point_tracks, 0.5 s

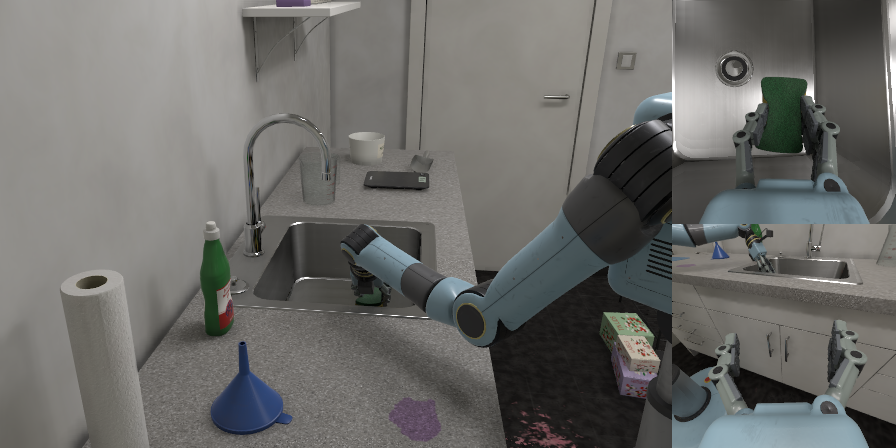R 586 45 1516, -96 23 -15, -23 -39 89, 104. L 87 167 1375, 15 54 82, 98 3 -20, 41. Camera 1537, -1 -93 -37
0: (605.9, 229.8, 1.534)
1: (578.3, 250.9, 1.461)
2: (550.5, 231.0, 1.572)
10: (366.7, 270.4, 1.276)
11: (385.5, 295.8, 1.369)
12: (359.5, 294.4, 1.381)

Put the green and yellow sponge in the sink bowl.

0: (605.8, 230.0, 1.534)
1: (578.3, 251.1, 1.461)
2: (550.5, 231.1, 1.572)
10: (374.7, 288.7, 1.333)
11: (392.9, 316.1, 1.418)
12: (368.6, 313.4, 1.433)
